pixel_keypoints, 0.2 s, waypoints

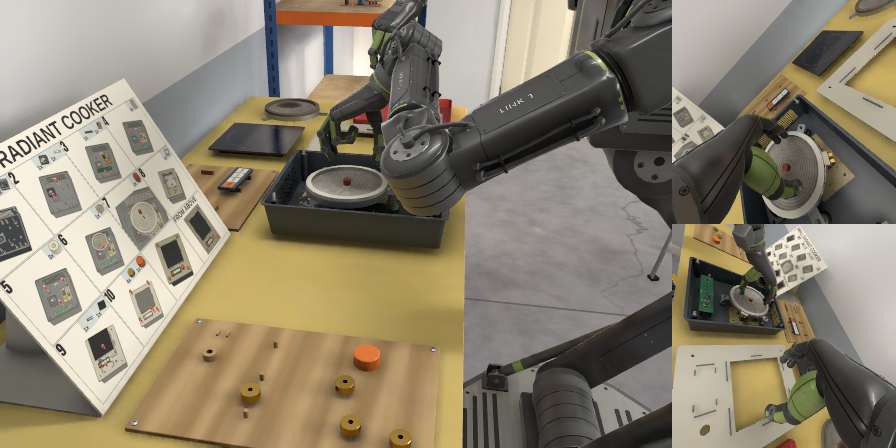R 127 -335 1292, 0 88 48, -78 30 -56, 67, tips 15 6 124, 24 87 126, 6 88 125, -10 40 66, -21 40 59. L 33 -126 1093, 0 89 46, 94 16 -31, 66, tips 15 -7 124, 24 -89 126, 6 -88 125, -10 -40 66, -22 -39 59. Base. Camera 506, 0 -88 -47

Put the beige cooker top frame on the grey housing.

R552186512565269508535276516t500505500i500499500m500498500r500500500l500500500 L523291513542394509503383517t500498500i500503500m500503500r500500500l501499499
